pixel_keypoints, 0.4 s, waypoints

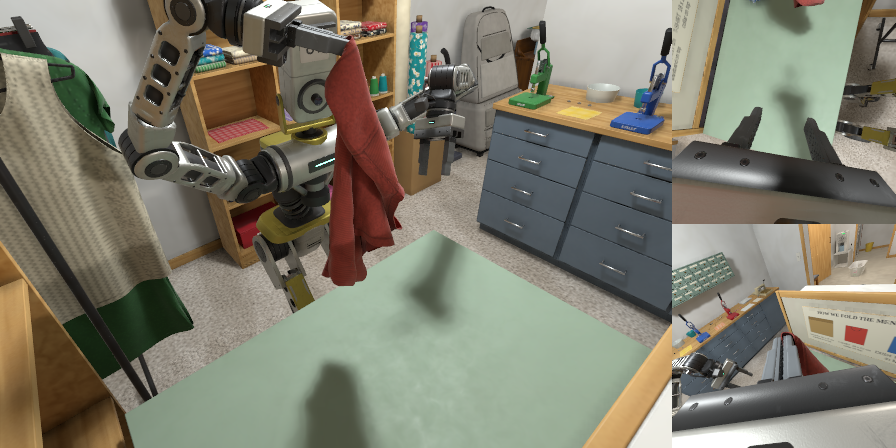R 8 -243 510, 97 25 0, -16 63 -76, 2. L 230 -126 878, -9 99 8, -55 -11 83, 60. Base. Camera 1523, -7 -82 -57

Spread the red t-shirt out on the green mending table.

R426199523507238514504247527 L602341500
